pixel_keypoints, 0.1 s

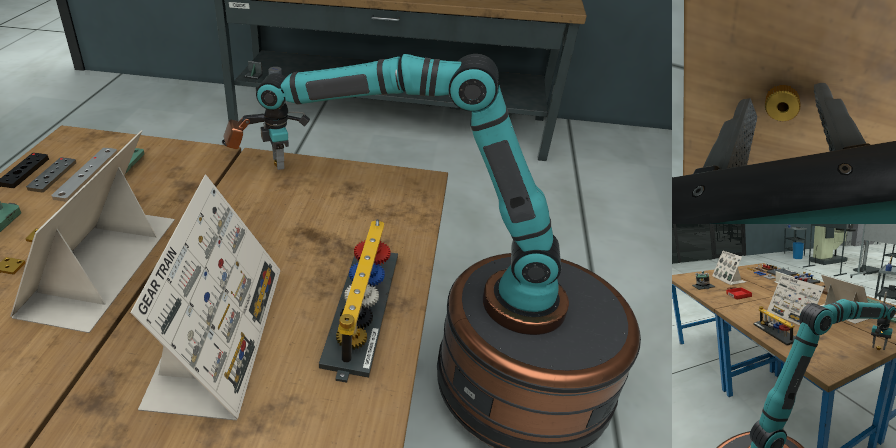R -174 -192 1839, 0 80 60, 29 57 -77, 51. Base. Camera 1818, 0 -80 -60

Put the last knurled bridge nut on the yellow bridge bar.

R440351500441400493444409507 B500500500
